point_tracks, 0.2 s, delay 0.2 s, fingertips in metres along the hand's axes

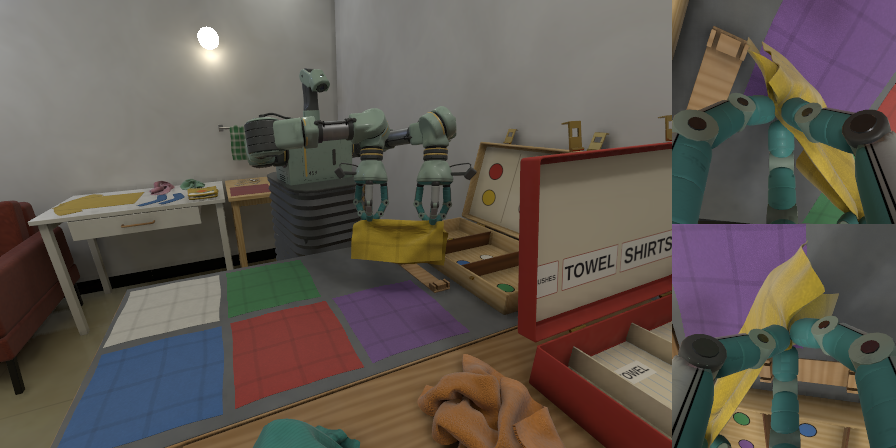R 91 -19 830, -2 100 9, 21 -9 97, 4, tips 0 -4 144, 10 8 147, -11 8 147. L 250 -12 796, -2 100 9, -21 8 -97, 6, tips 0 7 146, 10 -9 147, -10 -8 147. Base. Camera 484, -3 -94 -34
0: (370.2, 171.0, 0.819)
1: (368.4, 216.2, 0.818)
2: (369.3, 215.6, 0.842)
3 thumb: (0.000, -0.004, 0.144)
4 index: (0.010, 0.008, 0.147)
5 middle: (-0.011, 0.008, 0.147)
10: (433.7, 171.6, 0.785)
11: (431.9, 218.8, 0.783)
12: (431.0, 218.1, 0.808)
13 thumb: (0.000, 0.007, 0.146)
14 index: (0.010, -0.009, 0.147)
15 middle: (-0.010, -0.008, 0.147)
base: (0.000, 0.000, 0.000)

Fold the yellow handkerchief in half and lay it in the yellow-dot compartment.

0: (370.6, 171.1, 0.819)
1: (368.8, 216.3, 0.820)
2: (369.5, 215.8, 0.840)
3 thumb: (0.000, -0.001, 0.142)
4 index: (0.010, 0.005, 0.147)
5 middle: (-0.010, 0.006, 0.147)
10: (434.1, 171.8, 0.785)
11: (432.2, 218.9, 0.786)
12: (431.5, 218.4, 0.805)
13 thumb: (0.000, 0.001, 0.142)
14 index: (0.010, -0.006, 0.146)
15 middle: (-0.010, -0.006, 0.147)
base: (-0.004, -0.003, 0.217)
